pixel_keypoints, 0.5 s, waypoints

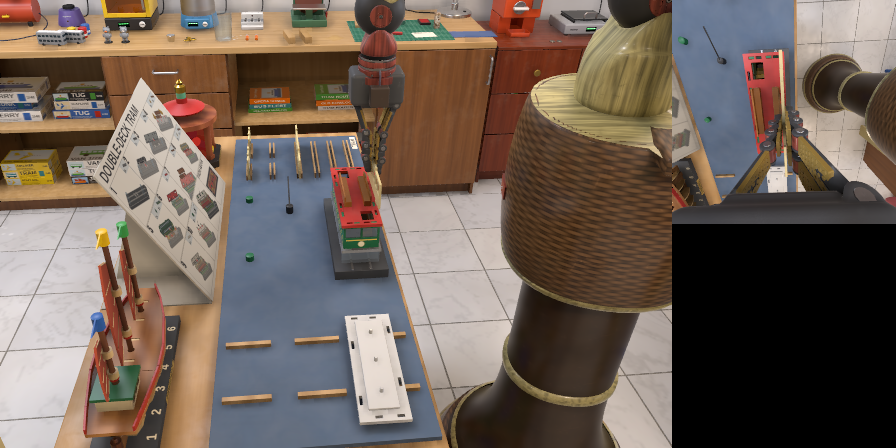R 68 -117 1123, -1 83 56, 100 -5 8, 3. Base. Camera 711, 1 -83 -56

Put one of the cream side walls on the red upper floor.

R538332511530420511539419510 B500500500
